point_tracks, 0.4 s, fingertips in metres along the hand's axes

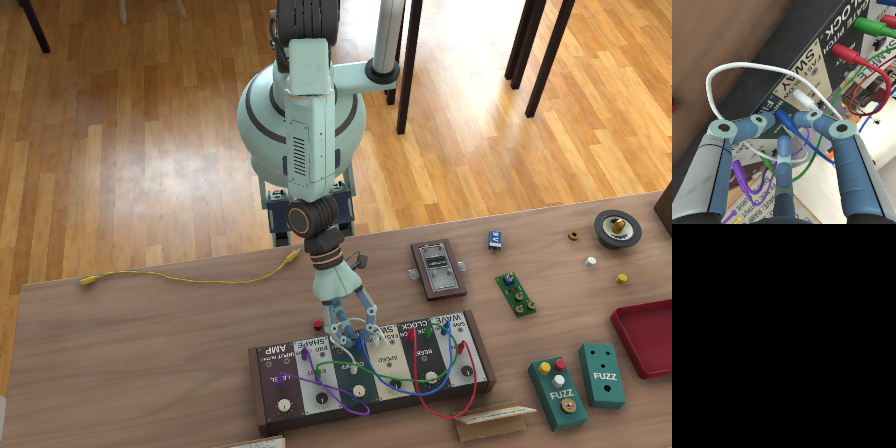R 33 213 1220, 31 93 22, 34 11 -94, 26, tips 0 -21 147, 19 11 147, -18 11 147. Base. Camera 1199, 1 -60 -80
0: (333.1, 277.0, 1.193)
1: (348.0, 330.2, 1.242)
2: (356.8, 336.8, 1.198)
3 thumb: (0.000, -0.021, 0.147)
4 index: (0.019, 0.011, 0.147)
5 middle: (-0.018, 0.011, 0.147)
base: (0.000, 0.000, 0.000)

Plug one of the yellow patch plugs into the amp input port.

0: (326.6, 256.4, 1.180)
1: (342.0, 311.0, 1.228)
2: (350.5, 316.9, 1.185)
4 index: (0.019, 0.011, 0.146)
5 middle: (-0.019, 0.010, 0.147)
